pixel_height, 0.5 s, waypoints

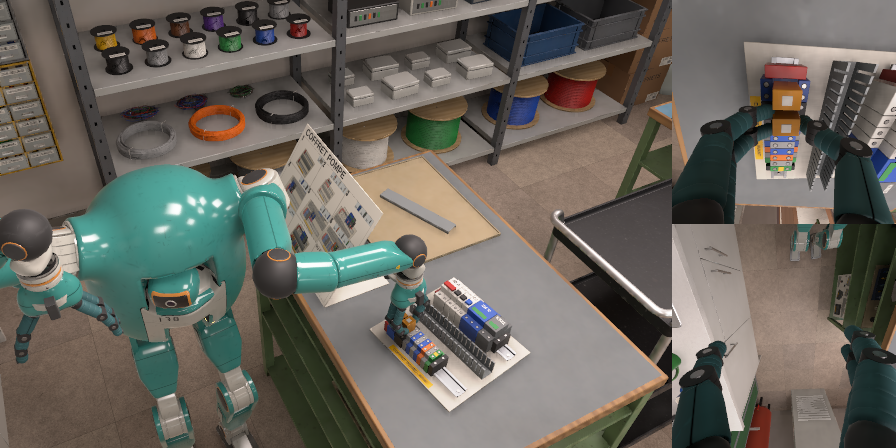R -419 829 624, 0 100 0, 89 0 45, 126, tips 0 -75 146, 12 74 147, -12 74 147. L 194 1142 920, 8 100 -1, 80 -6 60, 22, tips 0 22 145, 12 -18 146, -12 -18 145. Base. Camera 1215, 1 67 74, 100 -2 0

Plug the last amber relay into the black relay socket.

R069338385 L407326056500500500485t500481493i500515495m500514495 B500500500
